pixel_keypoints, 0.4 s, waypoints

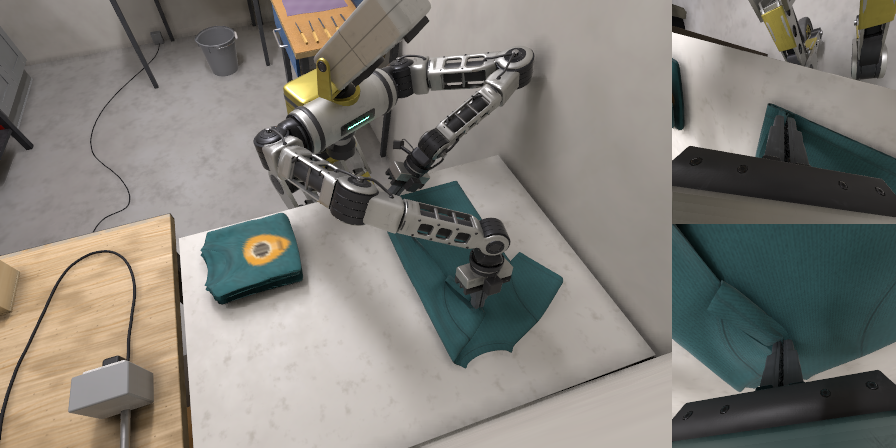R 340 187 862, 12 77 62, 96 -26 14, 2. L 154 -74 1049, -45 61 65, 84 5 54, 3. Base. Camera 856, -3 -56 -83

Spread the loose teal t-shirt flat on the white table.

R644563497631618496643612497 L571416494551461494547460499 B500500500
